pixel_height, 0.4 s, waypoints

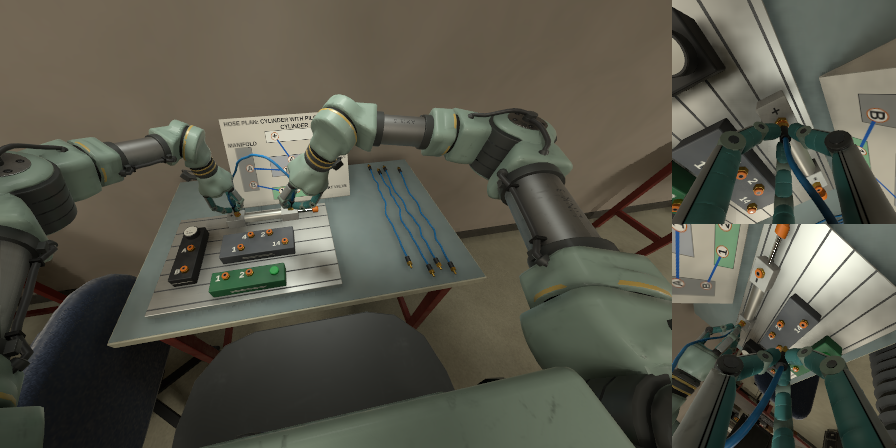R -109 381 411, -48 87 13, 20 25 -95, 7, tips 0 -13 146, 9 5 146, -11 5 146. L -324 490 509, 6 99 14, -27 -12 96, 12, tips 0 14 147, 11 -6 146, -13 -8 147. Base. Head -10 48. Camera 586, 0 75 66, 100 0 0

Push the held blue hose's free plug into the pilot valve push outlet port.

R287201206496508499493t499517490i487489491m517487488 L205200157502501496529t500516500i514492501m487493500
